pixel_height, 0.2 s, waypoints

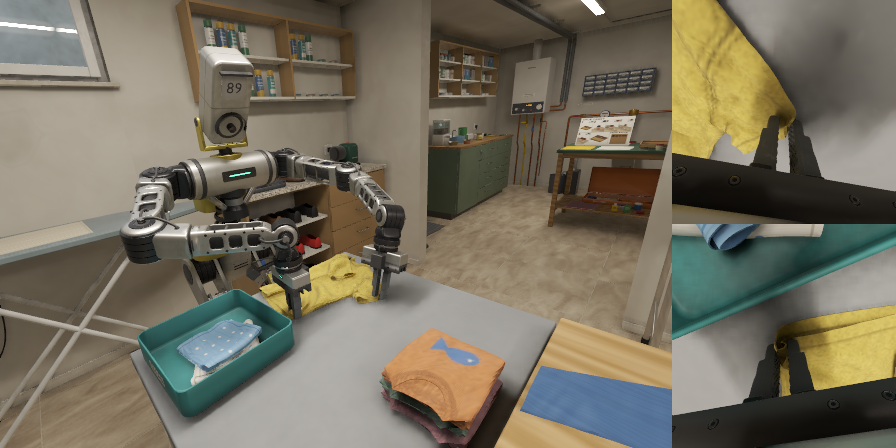R -135 442 662, 0 100 0, -61 0 79, 11. L 83 444 727, -19 97 -16, 79 5 -60, 13. Base. Camera 460, -2 31 95, 100 7 0

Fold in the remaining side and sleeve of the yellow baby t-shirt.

R294311018500500500497 L377292014500500500496 B500500500
